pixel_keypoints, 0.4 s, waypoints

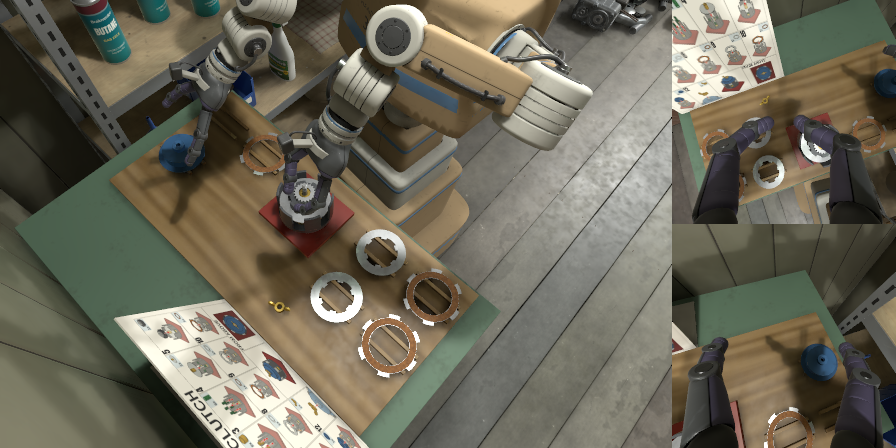R -302 -182 902, -65 58 49, -43 -81 39, 126, tips 0 -75 146, 0 74 146. L -68 -45 771, -46 59 66, -47 -79 38, 22, tips 0 20 146, 0 -19 147. Base. Camera 970, 2 -44 -90

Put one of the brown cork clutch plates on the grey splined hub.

R378290506358398507335319504 L492387503455447504467480502t500506500i500494500 B500500500
